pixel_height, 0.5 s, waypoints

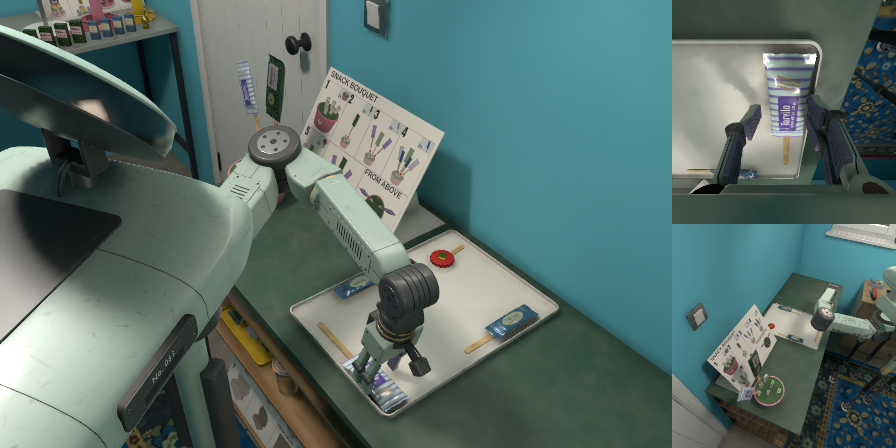R 79 884 720, -13 97 18, -82 0 -58, 58. Base. Camera 923, 0 61 79, 100 0 0

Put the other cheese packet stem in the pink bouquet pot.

R381368036 B500500500
